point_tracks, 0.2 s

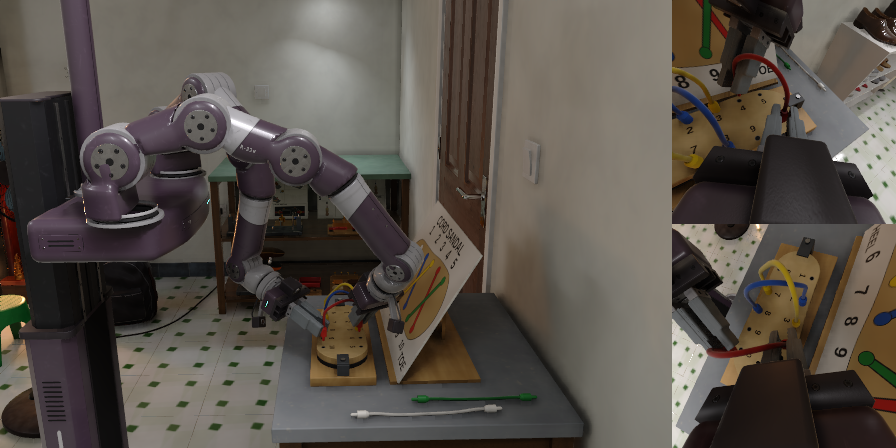R 48 196 1281, -33 58 75, 85 -15 50, 12. L -34 210 1247, 75 53 -40, -58 23 -78, 12. Base. Camera 1433, -1 -96 -27
0: (379.9, 287.8, 1.191)
1: (351.5, 317.9, 1.273)
2: (364.1, 314.4, 1.289)
10: (276.8, 292.0, 1.295)
11: (313.8, 328.4, 1.235)
12: (323.1, 322.7, 1.260)
base: (0.000, 0.000, 0.000)

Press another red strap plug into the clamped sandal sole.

0: (379.3, 291.3, 1.194)
1: (353.7, 320.6, 1.278)
2: (361.7, 318.3, 1.288)
10: (276.9, 294.7, 1.297)
11: (315.5, 330.3, 1.242)
12: (321.3, 326.7, 1.257)
